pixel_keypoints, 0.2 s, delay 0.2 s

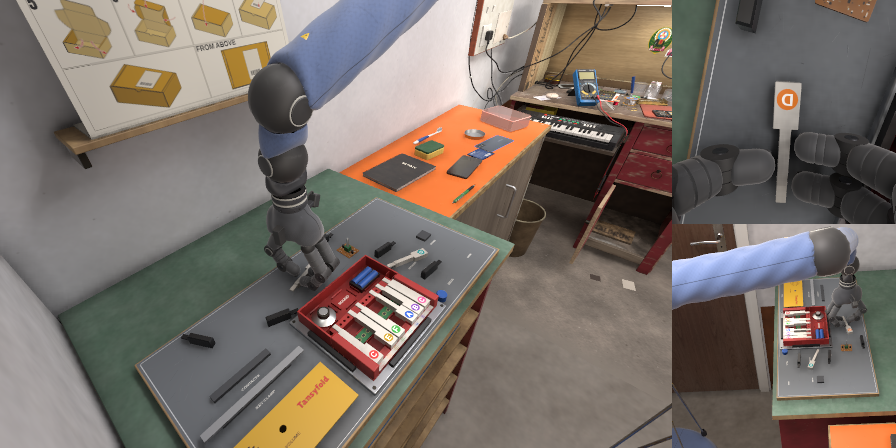R -68 106 684, 5 79 61, 86 27 -43, 12, tips 0 -18 158, 15 16 160, -15 17 160. Camera 524, -4 -80 -60

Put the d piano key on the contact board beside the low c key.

R458508502461574499470579505t500505500i500495500m500495500
